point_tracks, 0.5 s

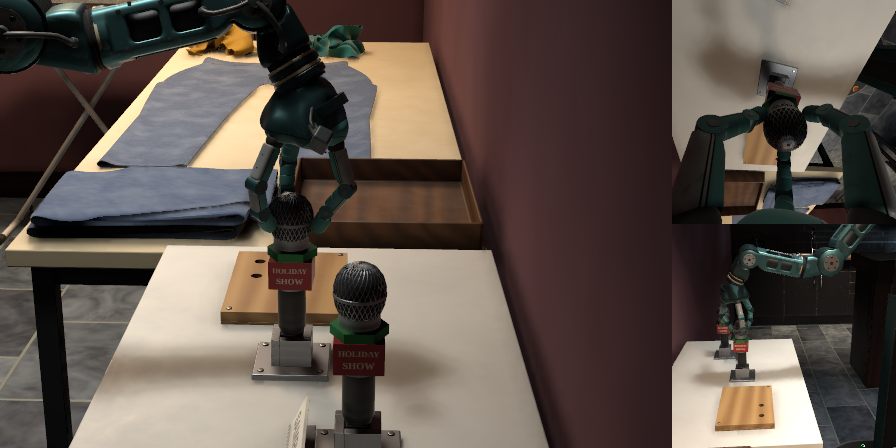R -50 -11 1281, -13 92 37, -94 -23 24, 48, tips 0 -31 153, 29 17 153, -28 16 152. Base. Camera 605, 1 -94 -33
0: (304.1, 112.7, 1.236)
1: (319.8, 219.9, 1.272)
2: (263.9, 206.5, 1.289)
3: (0.000, -0.031, 0.153)
4: (0.029, 0.017, 0.153)
5: (-0.028, 0.016, 0.152)
base: (0.000, 0.000, 0.000)

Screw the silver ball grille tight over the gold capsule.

0: (292.5, 116.5, 1.226)
1: (294.9, 224.3, 1.259)
2: (286.4, 204.7, 1.303)
3: (0.000, -0.021, 0.149)
4: (0.016, 0.009, 0.148)
5: (-0.015, 0.009, 0.148)
